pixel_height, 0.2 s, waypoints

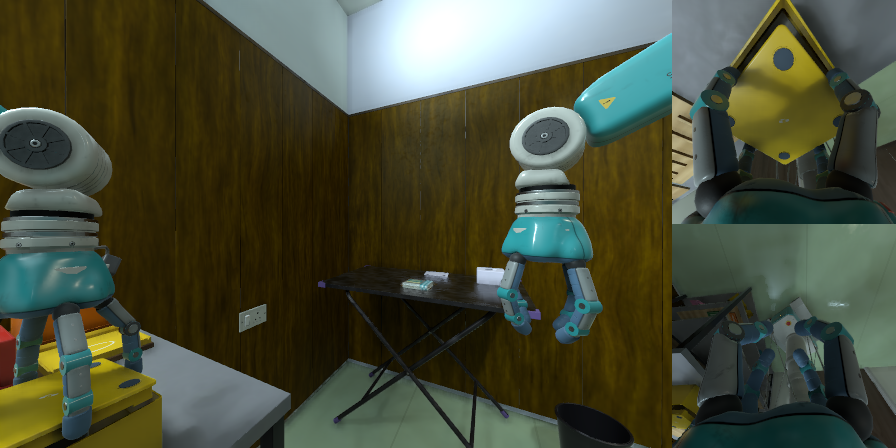R 246 119 307, -4 100 -2, 15 -1 -99, 36, tips 0 -25 123, 25 0 123, 0 25 123, -25 0 123. L -252 151 226, 4 100 -8, 48 5 87, 112, tips 0 63 125, 64 0 125, 0 -62 125, -64 0 125. Base. Head 0 0. Camera 242, 0 0 100, 100 0 0

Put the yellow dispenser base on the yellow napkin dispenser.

R542322123500500500499t500500500i500500500m500500500r500500500 L058392087499500499485t500489502i479503503m500517502r522503503 B500500500
